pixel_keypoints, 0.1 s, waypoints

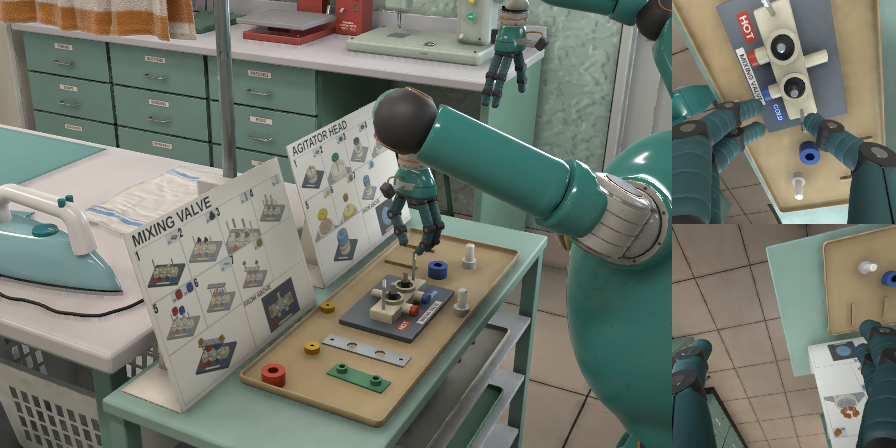R 370 -284 1840, -1 92 40, -61 32 -73, 126, tips 0 -75 146, 12 74 147, -12 74 147. L 144 33 1581, 2 94 34, -65 -25 72, 35, tips 0 26 145, 12 -26 146, -12 -25 146. Base. Camera 798, 0 -92 -40

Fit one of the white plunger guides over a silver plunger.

R673221500683294500653314500 L601424542589507541611519539t500501500i500499500m500499500 B500499500
